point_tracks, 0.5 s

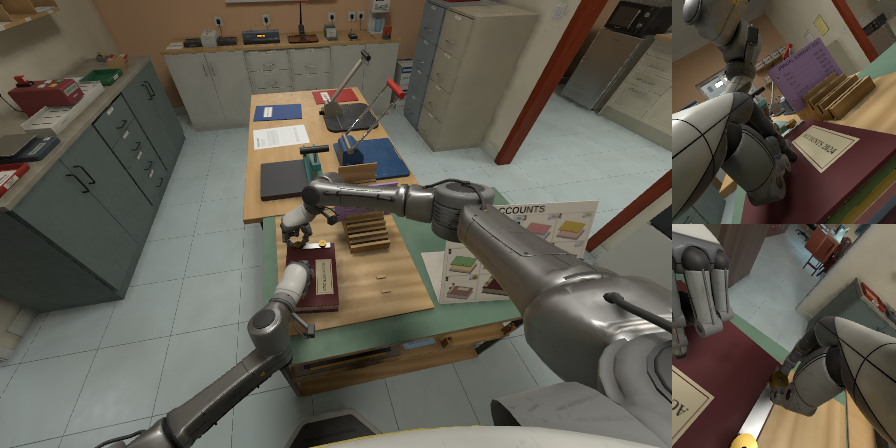R -124 63 833, 0 67 75, -98 15 -13, 7, tips 16 34 134, 16 69 134, 7 47 73, -11 44 65. L -81 154 767, 14 12 98, -19 98 -10, 0, tips 22 -48 87, 23 -49 134, 7 -47 80, -11 -43 71. Base. Head -10 48. Camera 1604, 0 -67 -74
0: (292.4, 217.0, 0.743)
1: (301.2, 241.6, 0.835)
2: (292.8, 242.9, 0.831)
3: (0.016, 0.034, 0.134)
4: (0.016, 0.069, 0.134)
5: (0.007, 0.047, 0.073)
6: (-0.011, 0.044, 0.065)
10: (296.5, 278.0, 0.649)
11: (307.4, 277.8, 0.766)
12: (308.7, 271.2, 0.768)
13: (0.022, -0.048, 0.087)
14: (0.023, -0.049, 0.134)
15: (0.007, -0.047, 0.080)
16: (-0.011, -0.043, 0.071)
base: (0.000, 0.000, 0.000)
head: (-0.174, 0.837)

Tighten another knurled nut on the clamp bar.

0: (292.3, 217.7, 0.746)
1: (299.7, 243.8, 0.832)
2: (294.2, 242.1, 0.837)
3: (0.020, 0.066, 0.121)
4: (0.021, 0.043, 0.124)
5: (0.007, 0.048, 0.069)
6: (-0.011, 0.045, 0.061)
10: (297.4, 279.3, 0.655)
11: (307.9, 279.5, 0.772)
12: (309.3, 272.9, 0.774)
13: (0.023, -0.047, 0.087)
14: (0.022, -0.036, 0.128)
head: (-0.176, 0.837)
